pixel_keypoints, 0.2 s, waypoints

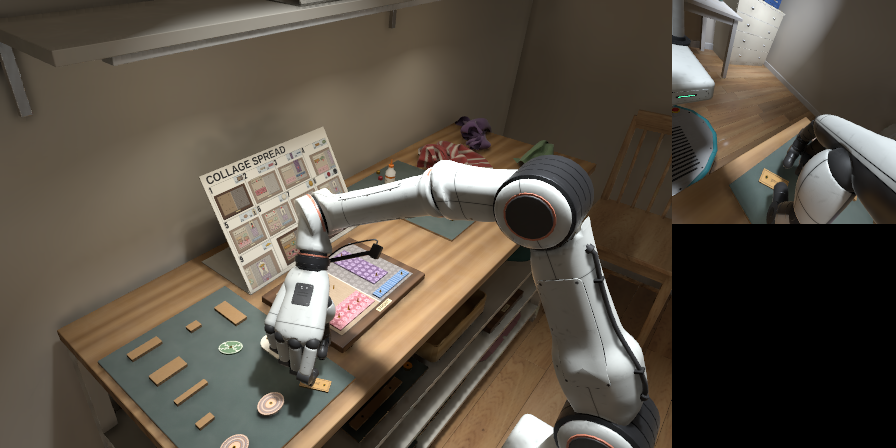R -37 273 939, 5 85 53, -29 52 -81, 13, tips 24 42 155, 25 91 157, 9 62 105, -14 57 94, -30 56 84. Base. Camera 790, 3 -84 -54

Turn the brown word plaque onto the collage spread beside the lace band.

R473651497480710500474733495t500500500i500500500m500500500r500500500l500500500 B500500500
